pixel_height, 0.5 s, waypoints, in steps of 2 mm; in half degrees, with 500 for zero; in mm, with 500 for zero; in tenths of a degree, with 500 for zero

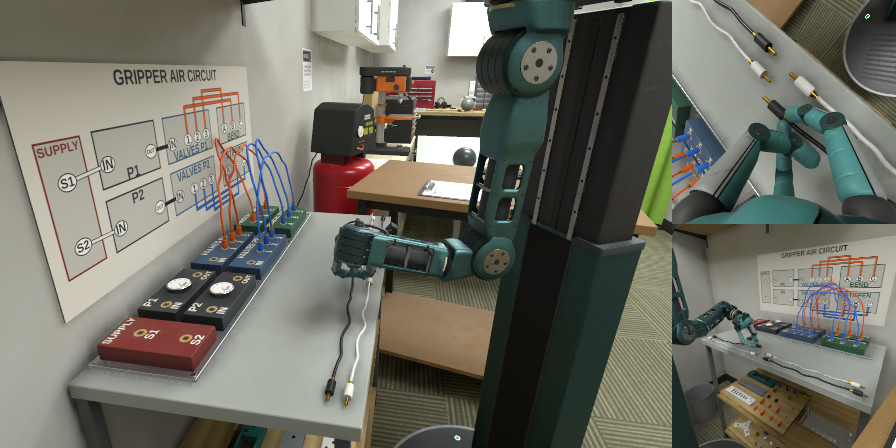R 44 449 849, 2 83 56, -8 56 -83, 17, tips 0 29 105, 9 5 150, -10 6 150. Base. Camera 1350, 0 36 93, 100 0 0

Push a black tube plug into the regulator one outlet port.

R335258467459500540485t500500500i487493491m513493491 B500500500
